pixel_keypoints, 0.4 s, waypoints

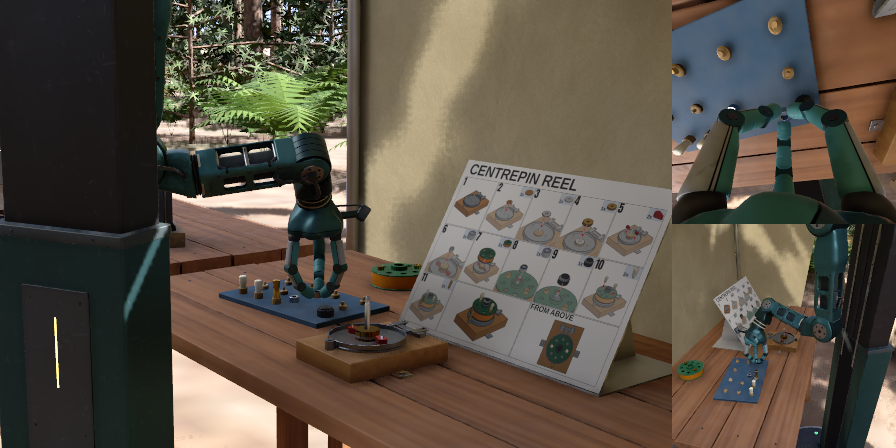R -30 109 1739, 3 98 20, -7 20 -98, 11, tips 0 -12 151, 11 7 152, -14 8 152. Base. Camera 477, 1 -98 -18

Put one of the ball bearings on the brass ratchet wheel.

R489446438502553436497558442t500512494i483490489m518489488 B500500500
